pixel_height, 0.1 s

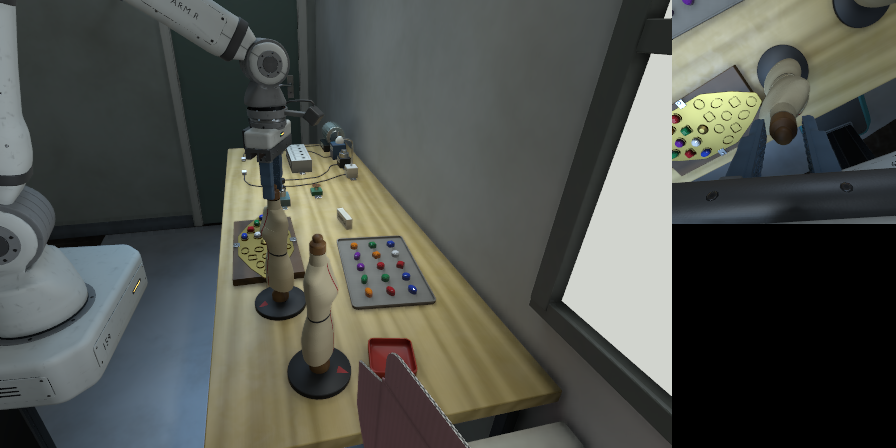R -117 284 678, 0 100 -1, -22 -1 -98, 32. Base. Camera 562, 1 47 88, 100 -1 0

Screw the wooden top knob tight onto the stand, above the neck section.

R272188278501456500500
